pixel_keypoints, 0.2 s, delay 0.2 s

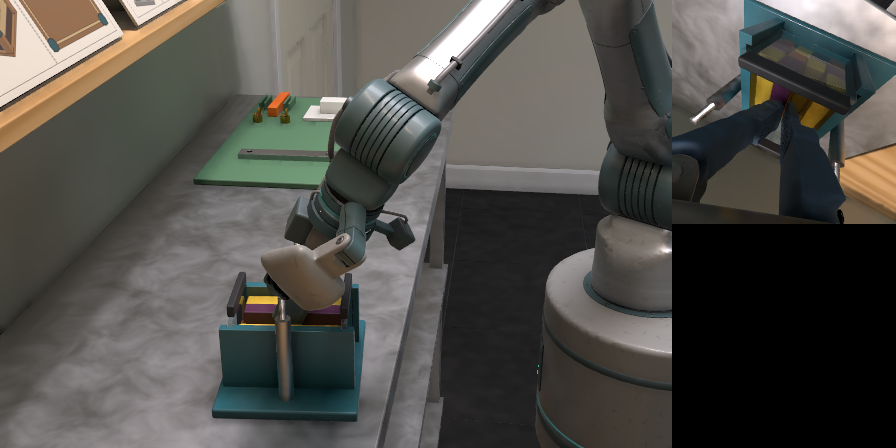R -49 92 1009, -39 71 58, -7 61 -79, 4. Base. Camera 574, -2 -91 -41

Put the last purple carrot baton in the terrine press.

R497507495455612497453639494 B500500500
